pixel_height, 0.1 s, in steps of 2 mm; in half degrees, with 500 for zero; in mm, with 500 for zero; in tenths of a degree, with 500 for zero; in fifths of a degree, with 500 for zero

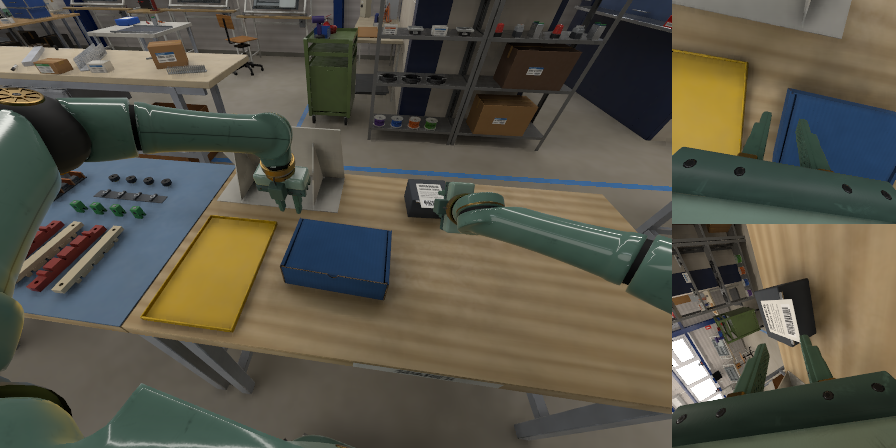R 278 441 503, 8 58 81, -5 82 -57, 40. L -113 427 473, 3 99 16, 98 0 -20, 32. Base. Head 17 46. Camera 1426, 0 72 70, 100 0 0

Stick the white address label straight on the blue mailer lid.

R438209478500500500500 L290206499 B500500500
